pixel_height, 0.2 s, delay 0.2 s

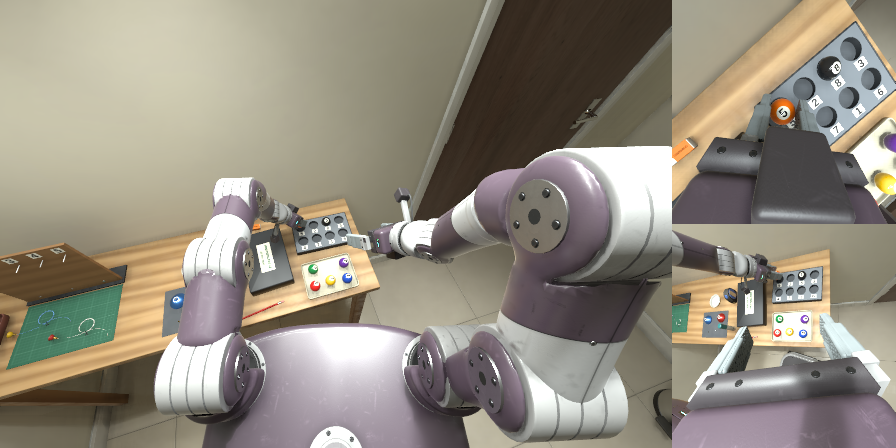R 82 556 351, -43 73 53, 88 21 44, 94. L -144 852 603, 30 85 43, 82 0 -58, 37. Base. Camera 920, 0 82 57, 100 0 0

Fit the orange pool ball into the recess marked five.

R368233365 L299220066500500500496 B500500500
